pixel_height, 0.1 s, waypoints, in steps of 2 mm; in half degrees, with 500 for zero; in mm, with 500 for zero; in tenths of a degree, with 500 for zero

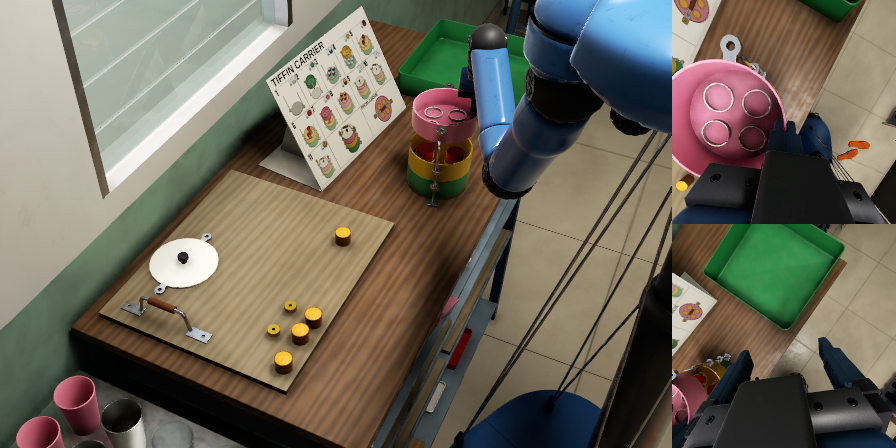R 512 974 1710, -13 91 40, 95 0 31, 94. L 325 1061 1514, 6 97 25, 98 0 -20, 4. Base. Camera 2122, 0 68 73, 100 0 0

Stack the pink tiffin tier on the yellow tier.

R549035574499500500500 L476114529500500501496 B500499500
